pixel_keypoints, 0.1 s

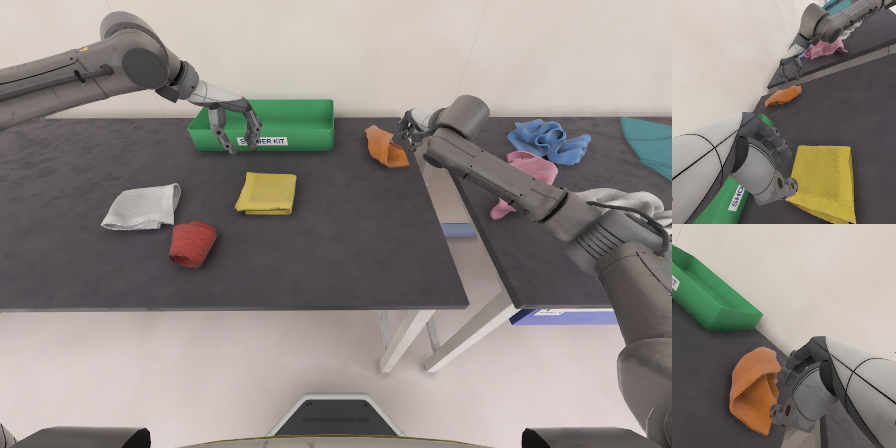R 205 -239 745, -9 35 93, -23 -92 33, 35, tips 14 25 134, 25 76 135, 7 76 135, -11 78 131. L -215 -180 578, 1 67 75, -78 47 -41, 29, tips 15 -28 135, 24 -73 136, 6 -74 135, -11 -75 131. Base. Head 0 49. Camera 479, 0 -66 -75

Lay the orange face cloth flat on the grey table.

R583334526570388524565366523t500500500i500500500m500500500r500500500 L388298497394388494417375500t500500500i500500500m500500501r500500501 B500500500 E500500
